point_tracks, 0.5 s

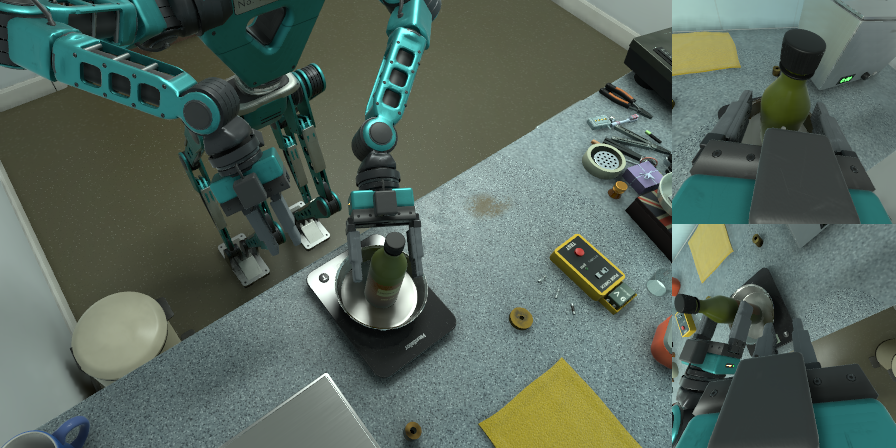R -76 22 713, 41 82 40, -91 41 7, 24. L 77 71 748, 8 98 -20, -99 6 -9, 80. Camera 782, 5 -55 -84
0: (242.0, 165.9, 0.666)
1: (296.2, 232.2, 0.712)
2: (268.5, 244.9, 0.715)
10: (378.6, 193.6, 0.773)
11: (353.4, 272.9, 0.743)
12: (419.0, 268.2, 0.753)

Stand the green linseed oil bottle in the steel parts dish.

10: (377.0, 168.9, 0.776)
11: (347.3, 247.2, 0.746)
12: (421.6, 242.2, 0.756)
